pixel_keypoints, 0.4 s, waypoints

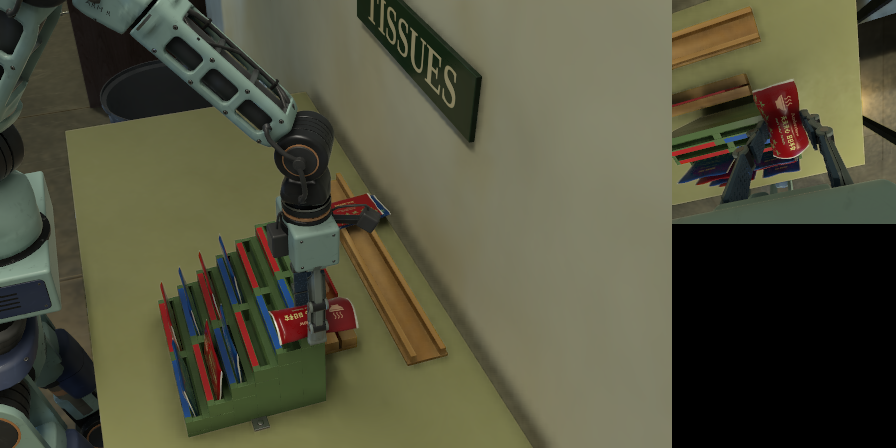R -37 129 1123, 0 80 60, 32 57 -76, 57. Base. Camera 971, -1 -79 -61

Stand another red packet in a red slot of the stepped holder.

R473543502463603513486680492 B500500500
